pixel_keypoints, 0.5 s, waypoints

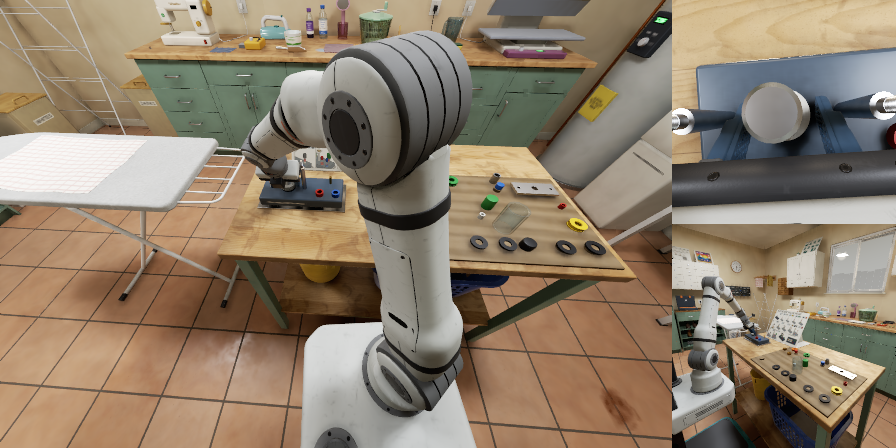R -153 -131 708, 4 16 99, 100 5 -4, 53. Base. Camera 527, 0 -63 -77

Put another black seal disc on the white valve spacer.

R436409438437433449460435448
